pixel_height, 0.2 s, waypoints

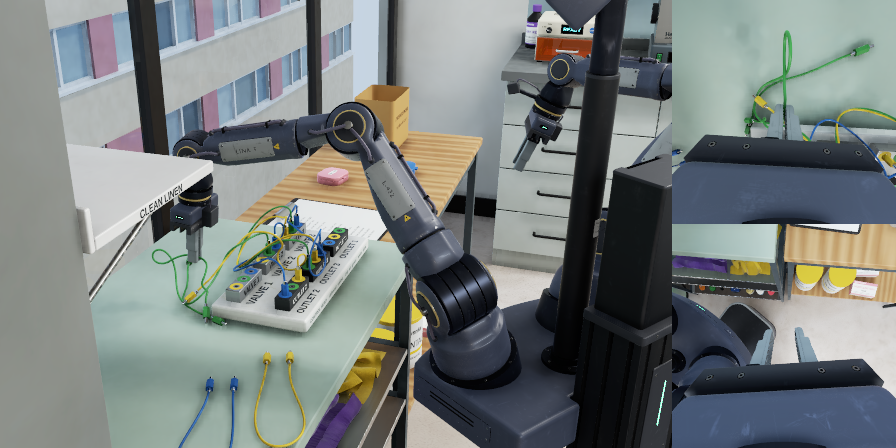R 403 576 1654, -37 93 6, 17 0 99, 30. L -289 690 1426, -9 100 3, 35 0 94, 3. Base. Camera 788, 0 40 92, 100 1 0

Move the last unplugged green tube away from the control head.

R518161212500500500500 L190240130502498507502 B500500500
